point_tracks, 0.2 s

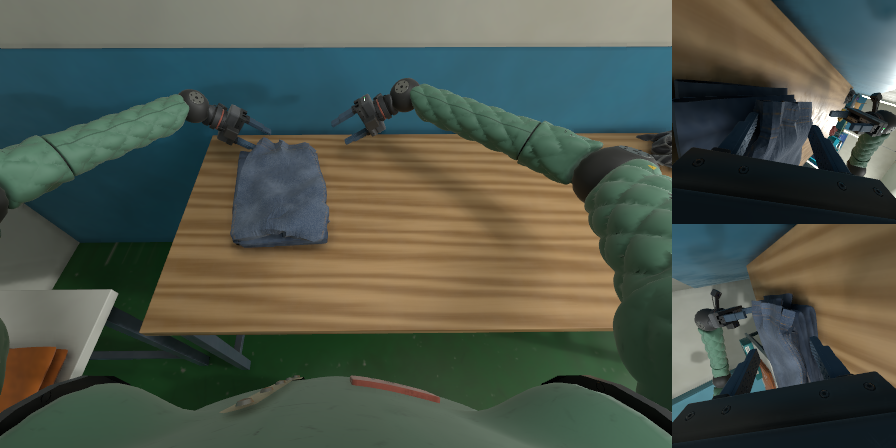R 19 -285 878, -85 37 39, 52 45 72, 70. L -240 -271 914, 79 29 54, 61 -50 -61, 71. Base. Head 0 54. Camera 1496, 0 -57 -82
0: (376.3, 110.7, 0.831)
1: (333.6, 120.5, 0.845)
2: (348.3, 140.4, 0.910)
10: (223.1, 120.7, 0.849)
11: (267.0, 129.0, 0.886)
12: (254.3, 148.2, 0.942)
base: (0.000, 0.000, 0.000)
head: (-0.001, 0.949)

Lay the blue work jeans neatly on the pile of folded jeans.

0: (376.2, 110.7, 0.831)
1: (333.5, 120.5, 0.845)
2: (348.3, 140.4, 0.910)
10: (227.4, 120.8, 0.849)
11: (271.1, 129.1, 0.886)
12: (258.2, 148.4, 0.942)
head: (0.001, 0.948)
